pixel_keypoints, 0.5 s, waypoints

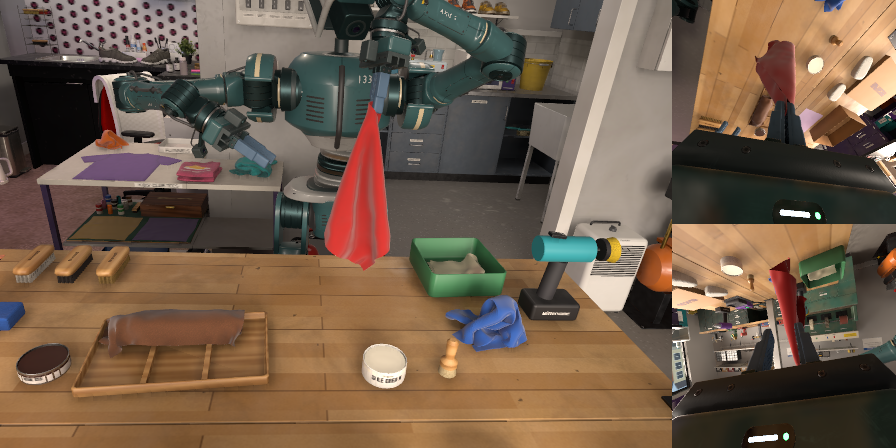R -143 -134 944, 82 58 5, 19 -35 92, 30. L 77 -226 887, -15 97 17, 41 22 -89, 2. Base. Camera 604, 6 -90 -43

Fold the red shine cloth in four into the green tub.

R386372523431422517439413515 L545225494541322501534322492 B500500500
